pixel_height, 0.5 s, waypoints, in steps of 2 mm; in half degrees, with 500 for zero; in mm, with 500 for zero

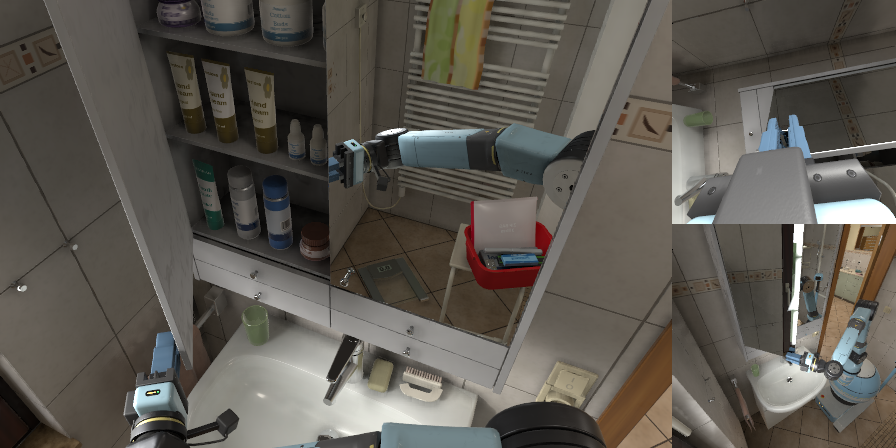R -259 621 427, -17 0 98, 0 -100 0, 16. Camera 1953, 0 66 75, 100 1 0

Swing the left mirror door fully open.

R164352666500500500514
